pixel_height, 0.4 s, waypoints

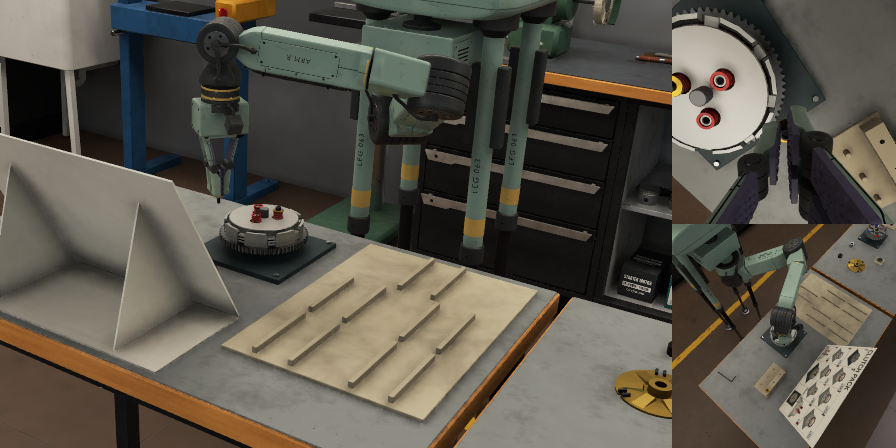R -171 532 1439, -1 100 0, -91 -1 -41, 5. Base. Camera 655, 2 38 92, 100 -5 0

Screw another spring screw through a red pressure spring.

R254191114501425499495
